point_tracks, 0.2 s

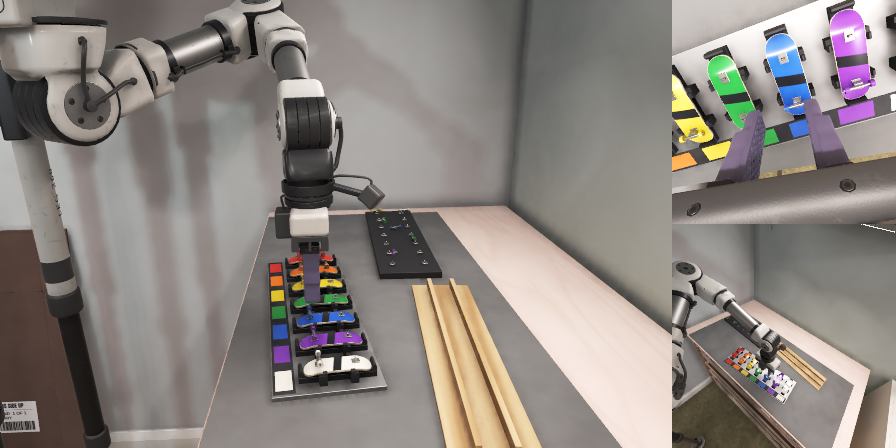R -33 87 697, 2 95 31, 5 31 -95, 34. Base. Camera 375, -2 -95 -31
0: (308.0, 202.5, 0.659)
1: (311.2, 277.3, 0.723)
2: (311.2, 294.2, 0.671)
base: (0.000, 0.000, 0.000)

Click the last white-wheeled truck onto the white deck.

0: (322.7, 184.1, 0.701)
1: (327.5, 256.3, 0.764)
2: (322.2, 270.7, 0.713)
